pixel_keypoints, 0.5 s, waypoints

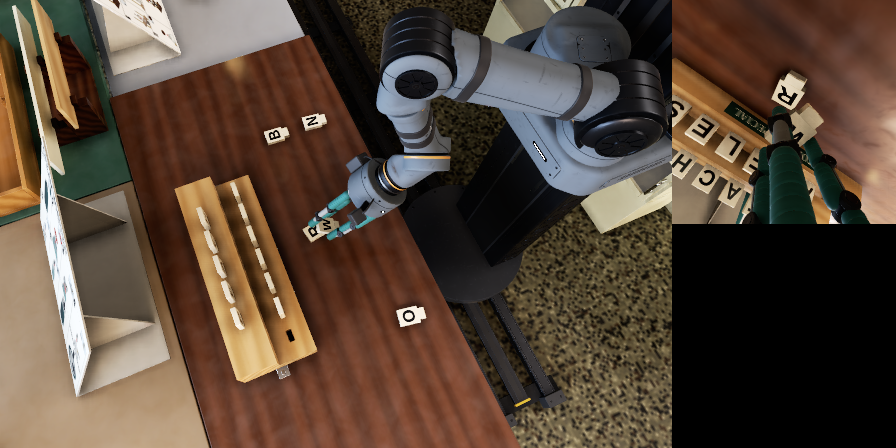R -23 -2 1004, -60 40 69, 78 11 61, 42. Base. Camera 1013, 1 -37 -93

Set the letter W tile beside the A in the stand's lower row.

R527579465467616396478620413 B500500500
